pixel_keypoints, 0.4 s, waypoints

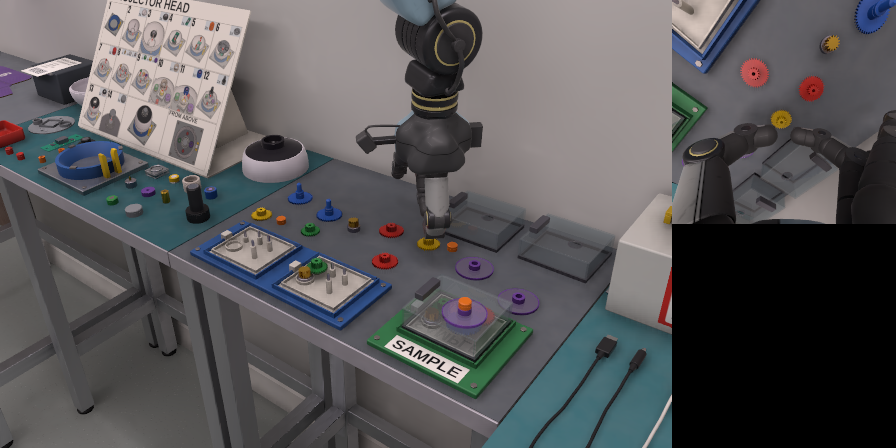R 134 -4 977, 4 82 57, -4 -57 82, 15, tips 0 -20 158, 30 125 157, 0 18 160, -30 122 159. Camera 1348, -5 -85 -52

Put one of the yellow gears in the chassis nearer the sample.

R594413517593530514589509514t500500500i500499500m500500500r500503497
